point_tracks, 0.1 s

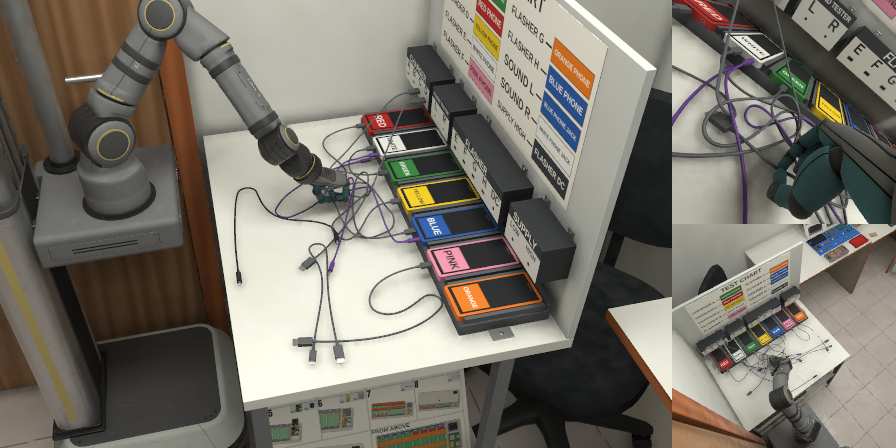R -6 -45 1513, 0 67 75, 99 -9 8, 0, tips 15 32 91, 16 43 92, 6 36 60. Base. Camera 1760, -1 -76 -65
0: (331.8, 160.7, 1.424)
1: (327.3, 202.2, 1.513)
2: (336.6, 201.4, 1.514)
3: (0.015, 0.032, 0.091)
4: (0.016, 0.043, 0.092)
5: (0.006, 0.036, 0.060)
base: (0.000, 0.000, 0.000)

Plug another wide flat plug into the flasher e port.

0: (331.5, 160.5, 1.423)
1: (327.0, 202.1, 1.512)
2: (336.3, 201.3, 1.513)
3: (0.016, 0.042, 0.085)
4: (0.018, 0.033, 0.085)
5: (0.006, 0.036, 0.057)
